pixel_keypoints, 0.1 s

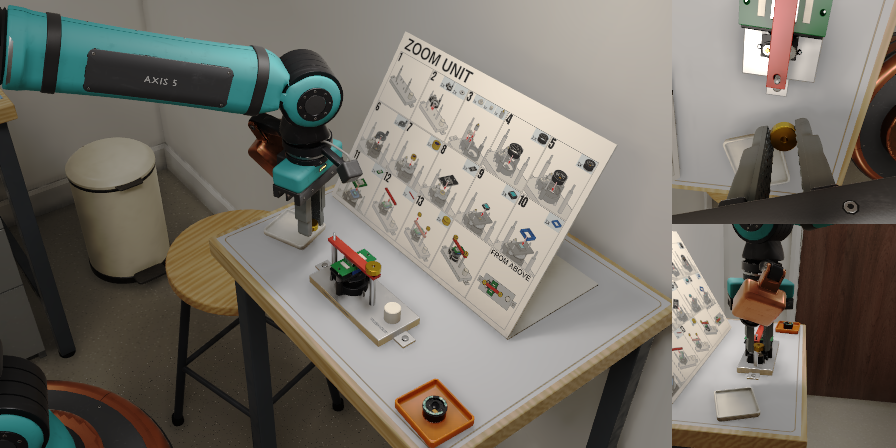R -37 -3 1185, 1 78 62, -54 53 -65, 20. Camera 814, -1 -79 -62

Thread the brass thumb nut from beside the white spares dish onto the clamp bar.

R488375466491474463489486472
